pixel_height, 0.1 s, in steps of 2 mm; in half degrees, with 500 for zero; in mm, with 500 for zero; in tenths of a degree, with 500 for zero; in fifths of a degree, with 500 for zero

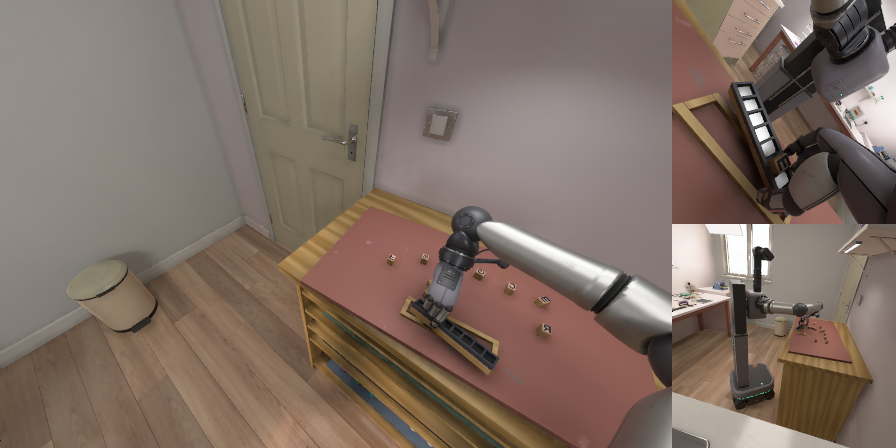R 214 468 261, -3 100 1, -54 -1 -84, 29, tips 12 12 104, 12 69 105, 5 37 63, -8 34 55. Base. Head 0 40. Camera 1374, 0 64 77, 100 0 0

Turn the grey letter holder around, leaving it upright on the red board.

R436312452500500500499t500499500i500498500m500500500r500500500 E500500
